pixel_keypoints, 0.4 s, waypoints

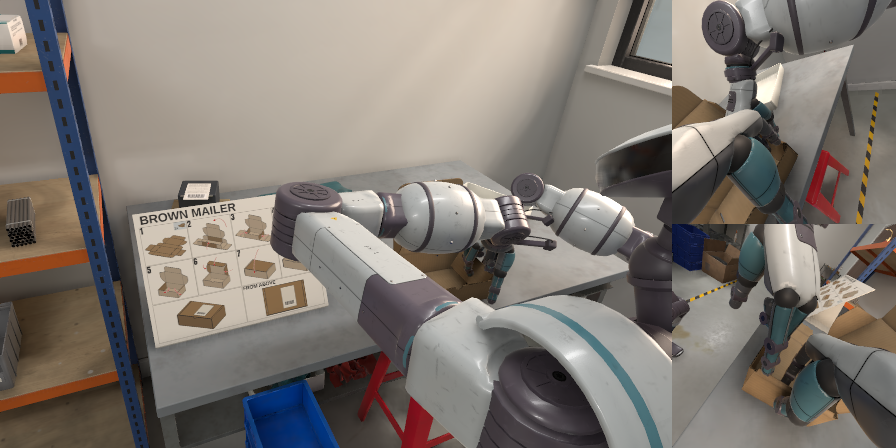R 390 125 1311, -6 86 50, -94 11 -31, 6, tips 23 41 152, 24 80 154, 9 55 79. L 392 143 1192, -7 88 46, -27 43 -86, 83, tips 21 13 152, 22 -126 154, 8 -54 93. Base. Camera 800, 6 -86 -51

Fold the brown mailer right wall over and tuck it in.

R648511502641565501636567503t503527490i503477492m500500500 L663533511652608510651583500t500500500i503513503m500500500 B500500500
